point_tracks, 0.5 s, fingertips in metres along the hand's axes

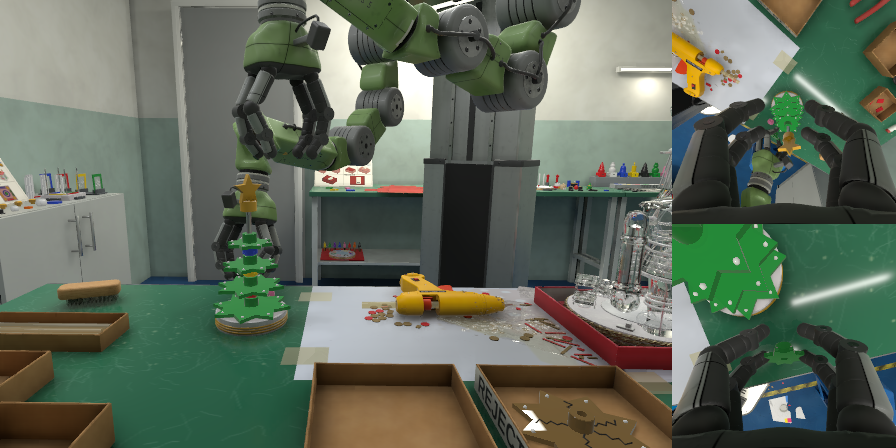R -165 88 744, -7 99 -7, -97 -5 24, 29, tips 18 -23 146, 18 22 146, -18 26 148, -18 -26 147. L -67 -100 537, 0 98 18, -81 10 -58, 44, tips 19 30 146, 18 -30 147, -18 -30 147, -18 30 147. Base. Camera 270, 1 -98 -18
0: (249.9, 205.7, 0.752)
1: (256.7, 272.4, 0.738)
2: (231.8, 270.2, 0.750)
3 thumb: (0.018, -0.023, 0.146)
4 index: (0.018, 0.022, 0.146)
5 middle: (-0.018, 0.026, 0.148)
6 ring: (-0.018, -0.026, 0.147)
10: (282.1, 49.6, 0.515)
11: (261.7, 146.6, 0.518)
12: (304.7, 146.8, 0.555)
13 thumb: (0.019, 0.030, 0.146)
14 index: (0.018, -0.030, 0.147)
15 middle: (-0.018, -0.030, 0.147)
16 ring: (-0.018, 0.030, 0.147)
base: (0.000, 0.000, 0.000)

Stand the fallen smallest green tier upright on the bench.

0: (244.6, 204.7, 0.772)
1: (243.3, 266.8, 0.722)
2: (217.8, 264.9, 0.733)
4 index: (0.018, 0.023, 0.146)
5 middle: (-0.018, 0.019, 0.146)
6 ring: (-0.018, -0.019, 0.146)
10: (282.1, 49.6, 0.516)
11: (261.8, 146.5, 0.519)
12: (304.7, 146.8, 0.555)
13 thumb: (0.019, 0.031, 0.146)
